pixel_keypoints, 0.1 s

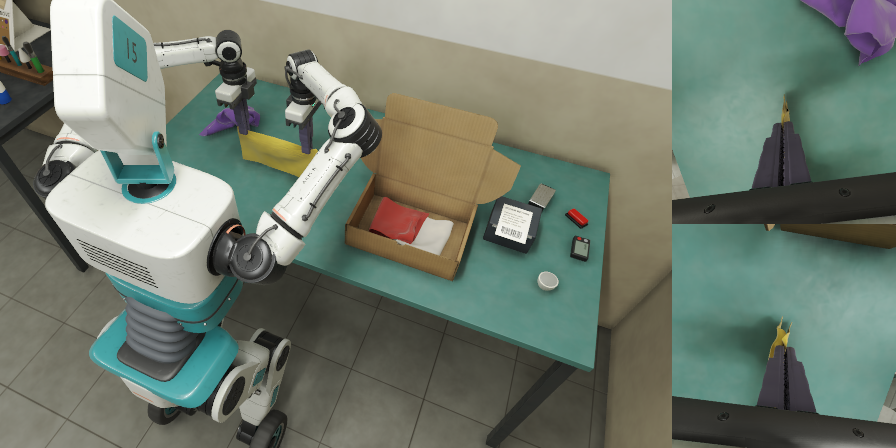R -81 -213 1306, 0 63 78, -39 71 -58, 2. L -266 -276 1356, 0 63 77, 39 -71 58, 2. Base. Camera 1018, 1 -63 -77

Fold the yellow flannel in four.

R468334500471385498469389501 L402306499409356498407360501 B500500500
